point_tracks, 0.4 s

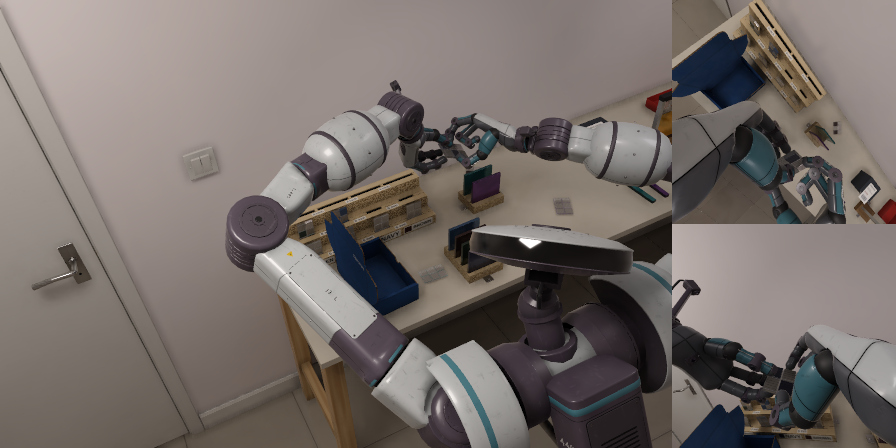R 298 -188 1619, -78 51 36, -30 -81 50, 25, tips 24 27 134, 25 88 136, 9 56 79. L 269 -188 1599, 84 0 55, 43 -62 -66, 20, tips 22 -37 153, 30 -76 155, 6 -77 154. Base. Camera 1361, -11 -73 -67
0: (491.6, 123.4, 1.576)
1: (454.4, 156.5, 1.608)
2: (447.6, 143.3, 1.631)
3: (0.024, 0.027, 0.134)
4: (0.025, 0.088, 0.136)
5: (0.009, 0.056, 0.079)
10: (404.3, 145.9, 1.534)
11: (445.3, 143.5, 1.586)
12: (436.9, 154.4, 1.612)
13: (0.022, -0.037, 0.153)
14: (0.030, -0.076, 0.155)
15: (0.006, -0.077, 0.154)
base: (0.000, 0.000, 0.000)

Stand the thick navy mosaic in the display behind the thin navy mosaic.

0: (491.5, 123.4, 1.575)
1: (453.2, 154.3, 1.611)
2: (448.7, 145.5, 1.626)
3: (0.024, 0.032, 0.132)
4: (0.026, 0.080, 0.133)
5: (0.009, 0.055, 0.079)
10: (405.0, 146.2, 1.535)
11: (444.7, 145.3, 1.591)
12: (438.7, 153.2, 1.610)
13: (0.021, -0.042, 0.153)
14: (0.030, -0.068, 0.155)
15: (0.006, -0.071, 0.154)
